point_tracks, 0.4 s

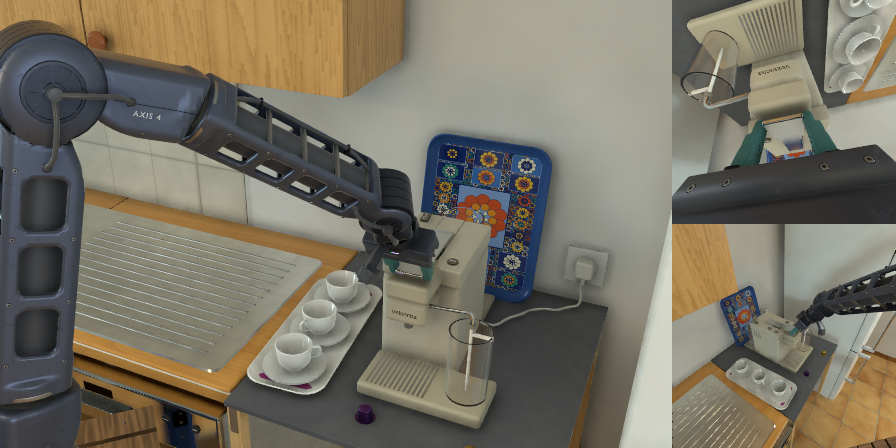R 129 78 1289, 26 49 83, -90 -20 39, 52. Camera 921, -1 -89 -46
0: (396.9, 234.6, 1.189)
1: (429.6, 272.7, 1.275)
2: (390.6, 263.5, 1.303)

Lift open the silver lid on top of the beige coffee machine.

0: (400.9, 205.2, 1.176)
1: (429.9, 247.1, 1.262)
2: (395.9, 239.5, 1.286)
